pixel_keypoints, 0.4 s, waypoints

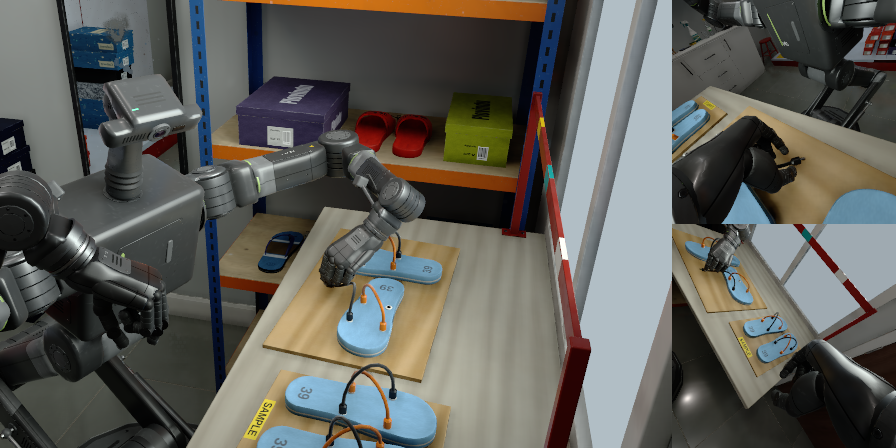R -251 142 829, -3 89 46, 97 -9 24, 10, tips 15 29 124, 15 65 125, 6 44 74, -10 41 66, -22 39 59. L -4 112 1375, -23 72 65, 77 -27 58, 10, tips 15 -29 124, 15 -64 125, 6 -43 75, -10 -40 66, -21 -39 60. Base. Camera 766, 3 -89 -45

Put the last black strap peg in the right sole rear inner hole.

R291544500287669499316663501t500500500i500500500m500500499r500500500l500500500 L508529509501584510487592508t500500501i500499500m500500500r500500500l500500500 B500500500
